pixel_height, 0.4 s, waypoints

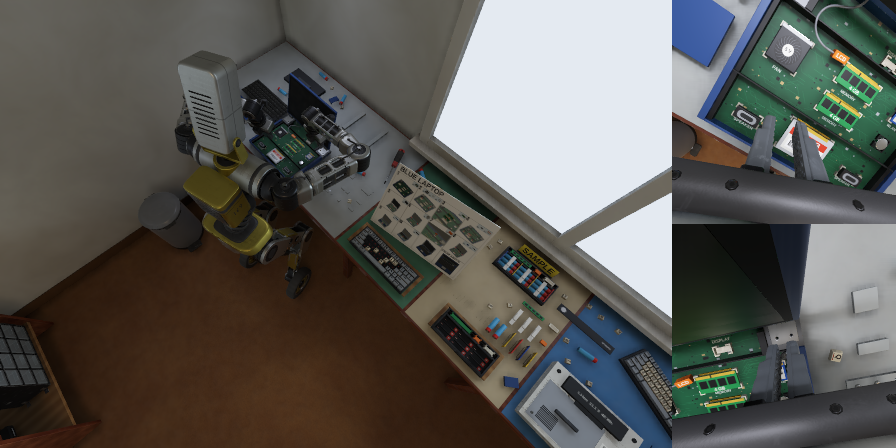R -100 1184 938, 11 99 10, 66 0 -75, 8. L -341 1169 984, 10 98 19, 88 0 -48, 20. Base. Camera 1268, -2 91 41, 100 2 0

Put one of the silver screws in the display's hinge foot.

R319145058501500500499 L268134099 B500500500
